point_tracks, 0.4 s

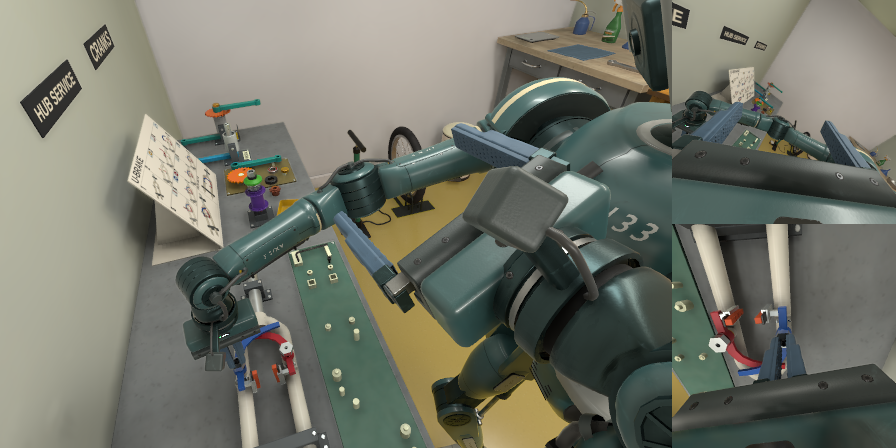R -184 246 658, 5 77 64, -90 32 -31, 8. L 58 -32 288, -43 -50 75, 80 -60 6, 110. Base. Camera 1518, -5 -77 -63
0: (217.9, 318.0, 0.582)
1: (242.2, 353.9, 0.663)
2: (226.9, 360.6, 0.654)
10: (534.7, 273.2, 0.197)
11: (470.9, 135.2, 0.292)
12: (343.1, 231.4, 0.284)
base: (0.000, 0.000, 0.000)

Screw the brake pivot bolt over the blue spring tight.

0: (218.5, 317.4, 0.583)
1: (239.2, 359.3, 0.655)
2: (230.8, 354.3, 0.663)
10: (535.4, 272.6, 0.198)
11: (471.4, 134.9, 0.292)
12: (343.7, 231.0, 0.284)
